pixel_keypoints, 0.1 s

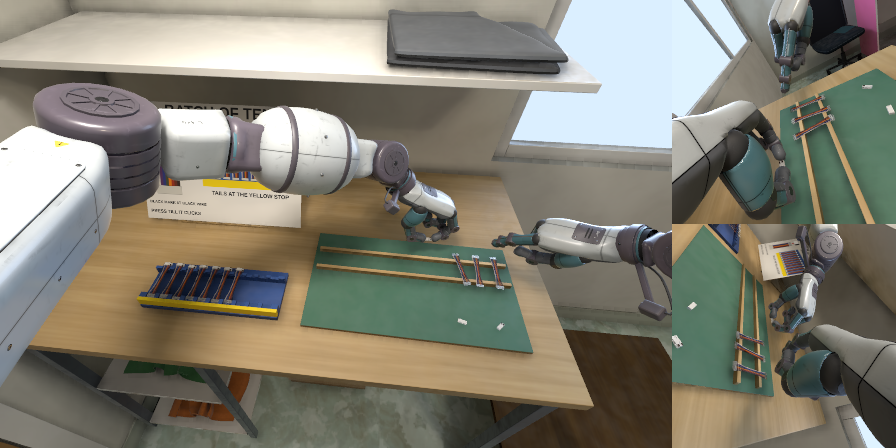R 424 67 688, 8 33 94, -81 -52 26, 0, tips 44 96 117, 40 136 150, 8 49 80. L 221 37 779, 7 72 69, -99 12 -2, 3, tips 24 -41 133, 27 -73 136, 9 -55 79. Base. Head 0 46. Camera 631, 0 -70 -72

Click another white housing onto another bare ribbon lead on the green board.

R712514538684541534676534532t500501501i500500500m500500500 L617465513607524506612523506t501493498i501508496m500500500 B500500500
